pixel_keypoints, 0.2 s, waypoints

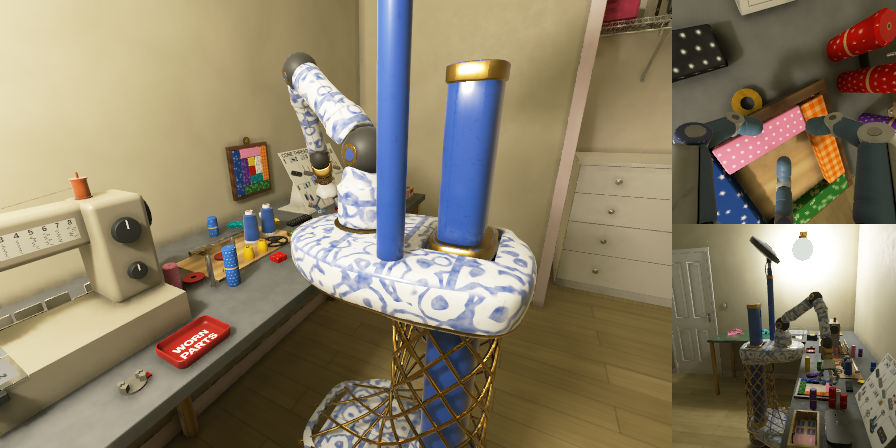R -13 -56 1313, 18 72 67, 97 -23 -1, 52, tips 0 -34 135, 30 17 136, -30 17 136. Base. Camera 437, -4 -94 -34

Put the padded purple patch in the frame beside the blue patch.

R488435483484475484504467484t500499500i500500500m500500500 B500500500
